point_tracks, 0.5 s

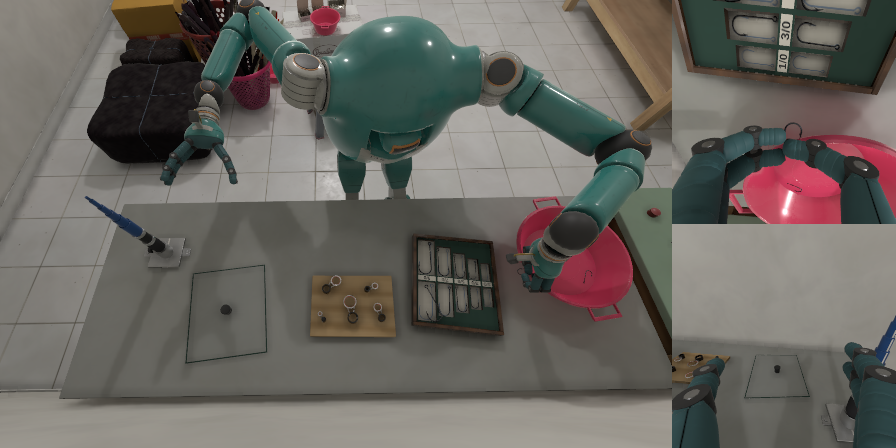R -317 -108 702, 4 95 -30, -99 0 -12, 126, tips 0 -75 146, 12 74 147, -12 74 147. L 483 129 756, 18 50 85, 6 -87 50, 0, tips 0 8 128, 12 -6 130, -12 -6 130. Base. Camera 1567, -1 -44 -90
0: (204.2, 132.6, 0.738)
1: (231.8, 177.2, 0.711)
2: (166.3, 176.3, 0.693)
3: (0.000, -0.075, 0.146)
4: (0.012, 0.074, 0.147)
5: (-0.012, 0.074, 0.147)
10: (546.5, 254.8, 0.654)
11: (525.8, 270.5, 0.761)
12: (527.9, 278.1, 0.751)
13: (0.000, 0.008, 0.128)
14: (0.012, -0.006, 0.130)
15: (-0.012, -0.006, 0.130)
base: (0.000, 0.000, 0.000)

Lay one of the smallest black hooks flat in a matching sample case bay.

0: (204.2, 132.6, 0.738)
1: (231.8, 177.2, 0.711)
2: (166.4, 176.3, 0.693)
10: (519.8, 271.7, 0.654)
11: (503.2, 285.2, 0.761)
12: (511.2, 289.8, 0.751)
13: (0.000, 0.006, 0.128)
15: (-0.012, -0.004, 0.129)
